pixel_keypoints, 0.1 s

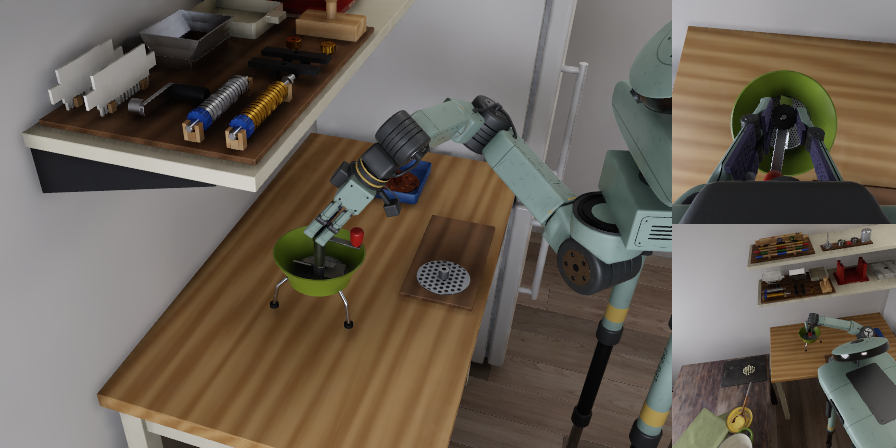R -26 5 1291, -55 59 59, 25 -55 79, 28. Base. Camera 945, 0 -82 -57

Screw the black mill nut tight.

R524438496484503505488495488
